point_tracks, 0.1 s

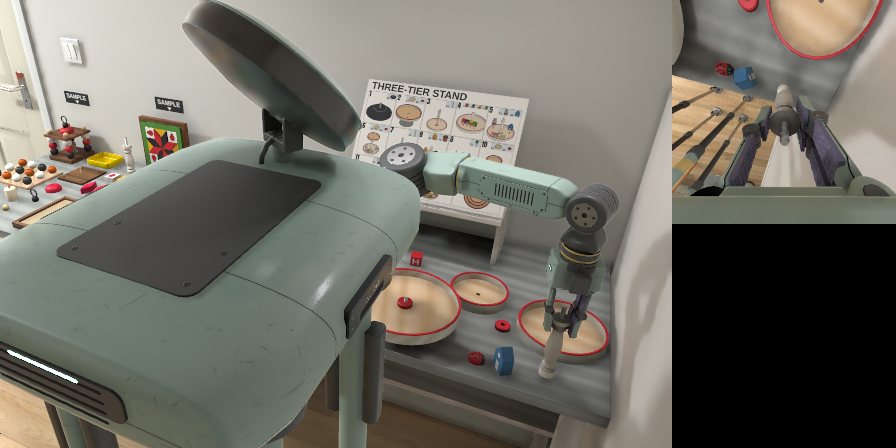R 428 188 1025, -1 87 49, 99 8 -12, 30. Base. Camera 816, 1 -87 -49
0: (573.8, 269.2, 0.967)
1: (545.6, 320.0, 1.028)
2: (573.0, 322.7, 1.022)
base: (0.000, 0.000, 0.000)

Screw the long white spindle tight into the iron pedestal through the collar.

0: (576.3, 257.9, 0.954)
1: (549.5, 311.0, 1.013)
2: (573.3, 311.6, 1.013)
